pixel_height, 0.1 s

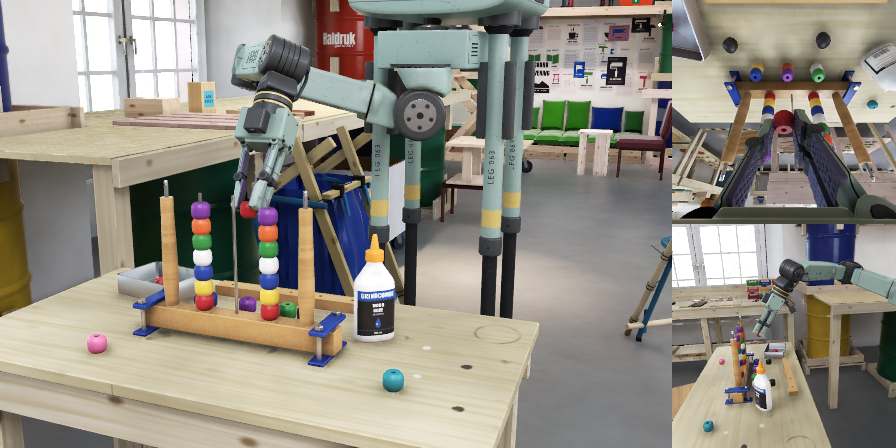R -135 216 1100, -20 85 -48, 92 0 -38, 24. Camera 414, 0 23 97, 100 0 0

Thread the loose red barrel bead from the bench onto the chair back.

R240180235500500500476
